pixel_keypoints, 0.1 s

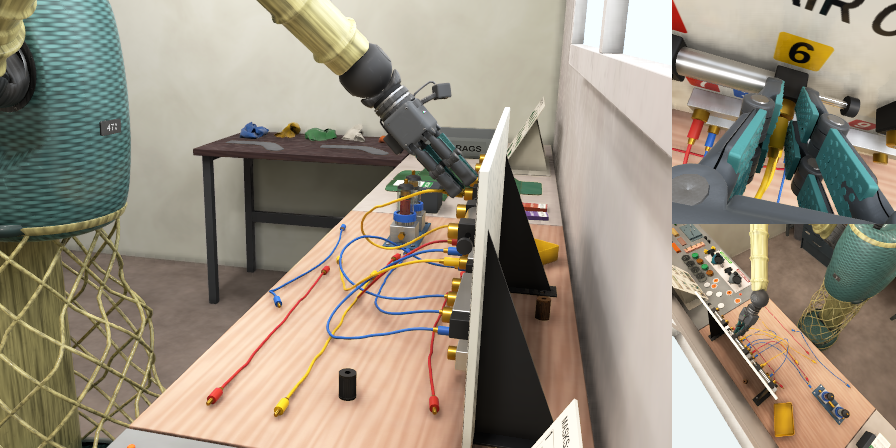R 198 -73 1105, 66 76 1, -28 26 -92, 13. Camera 527, 0 -96 -27

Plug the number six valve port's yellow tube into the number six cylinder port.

R582352497634430489632434500
